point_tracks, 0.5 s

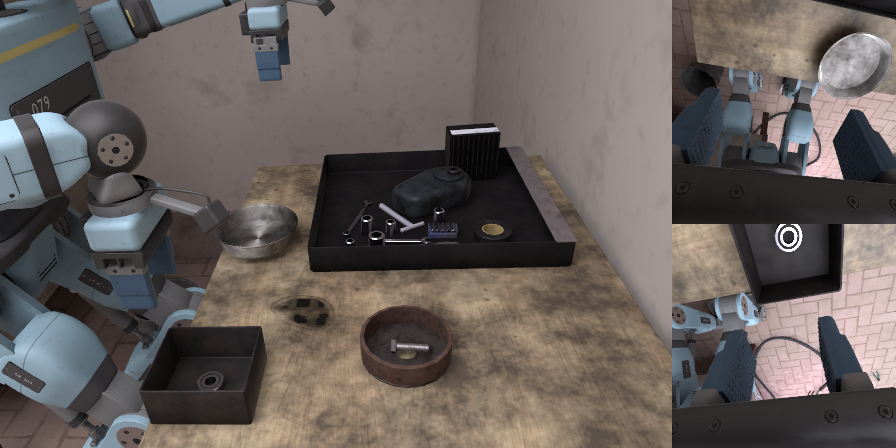R -216 65 617, 7 86 51, -6 52 -86, 54. L -110 -285 963, 7 86 51, -6 51 -86, 94. Camera 519, -7 -86 -51
0: (119.6, 186.6, 0.556)
1: (158.8, 261.0, 0.649)
2: (135.7, 300.0, 0.586)
10: (264.7, -7.5, 0.901)
11: (268.6, 73.2, 0.914)
12: (278.6, 56.6, 1.011)

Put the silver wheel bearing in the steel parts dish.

0: (184.2, 267.1, 0.587)
1: (213.2, 327.0, 0.680)
2: (196.9, 370.8, 0.617)
10: (264.8, -7.4, 0.901)
11: (268.7, 73.3, 0.914)
12: (278.6, 56.5, 1.011)
